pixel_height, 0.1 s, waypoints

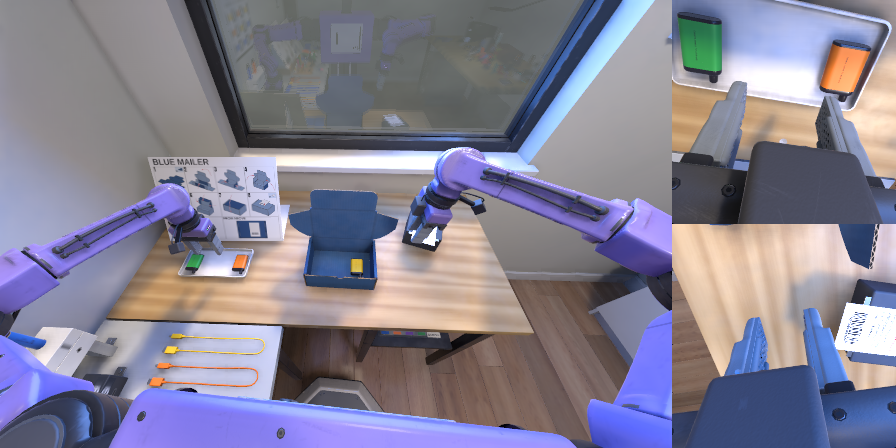R 215 474 368, -13 99 0, 4 0 100, 32. L -395 582 387, 1 100 0, 100 -1 -3, 58. Base. Head 5 50. Camera 686, 0 77 64, 100 0 0

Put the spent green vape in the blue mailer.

R415232212 L195248096501502501500 B500500500 E499505
